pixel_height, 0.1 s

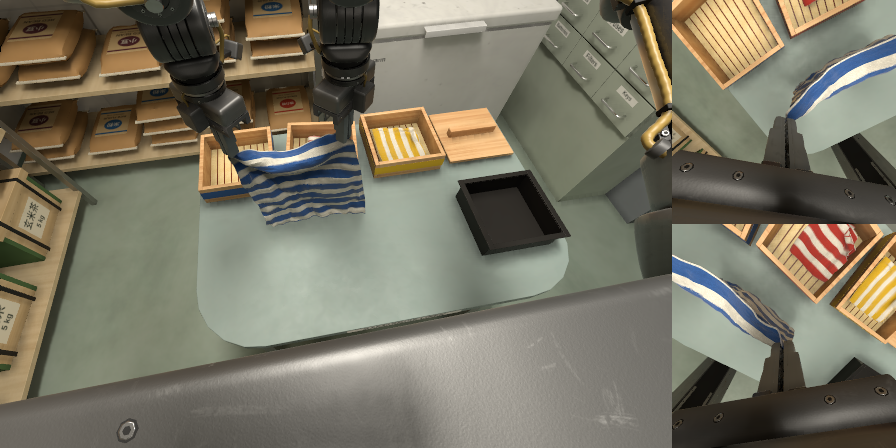R 14 415 424, 0 100 0, 55 0 84, 3. L -190 414 389, 0 100 0, 81 0 -58, 2. Camera 686, 0 87 49, 100 0 0

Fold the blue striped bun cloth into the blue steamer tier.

R343133271500500500498 L229147272500500500498
